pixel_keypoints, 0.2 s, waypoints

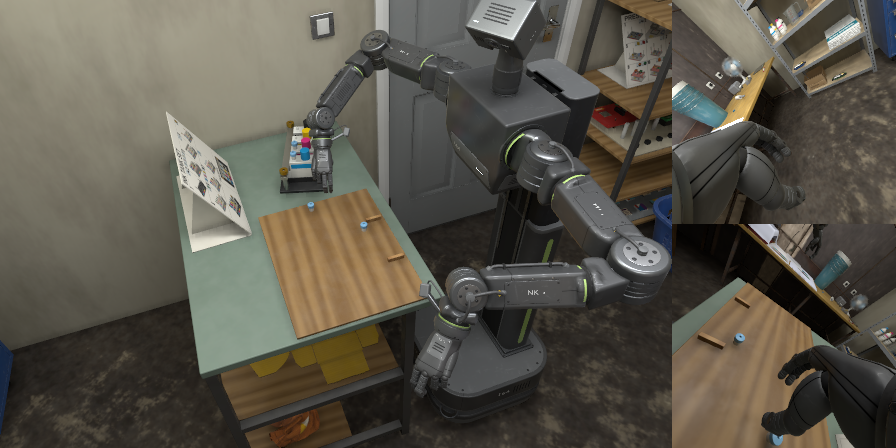R -23 -125 1597, 7 72 69, -1 69 -72, 43, tips 13 11 104, 20 67 105, 5 67 105, -8 34 55, -18 33 49. L 175 295 974, 7 72 69, 60 -58 55, 39, tips 13 -13 105, 20 -65 106, 6 -65 105, -9 -34 56, -18 -33 50. Base. Camera 1127, -7 -72 -69

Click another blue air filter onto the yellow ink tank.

R507418483507454486512476481t500500500i500500500m500500500l500500500 L593675500598710502581747498t500500500i500500500m500499500r500500500l500500499 B500500500
